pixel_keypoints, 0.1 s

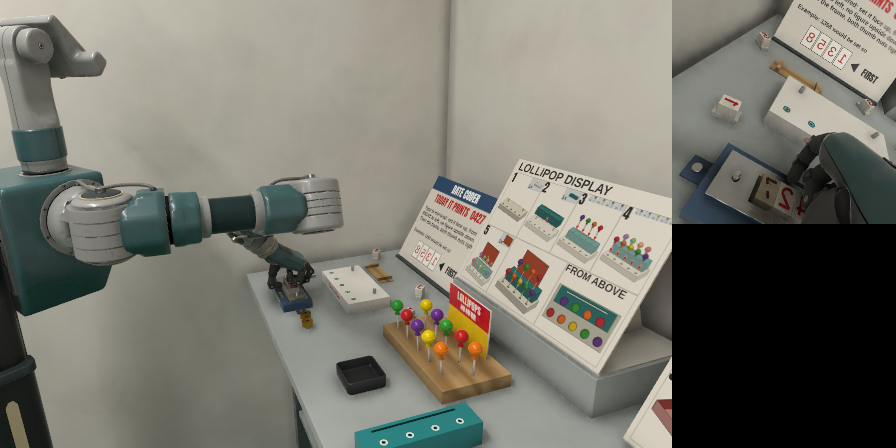R -115 161 1310, -1 90 43, 96 -12 27, 25, tips 17 19 107, 17 74 108, 6 44 65, -9 41 57, -21 41 53. Base. Camera 1377, -4 -95 -31

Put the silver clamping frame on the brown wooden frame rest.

R453528499448591501460589498t501510498i501490497m500501498r499501499l500501499 B500500500
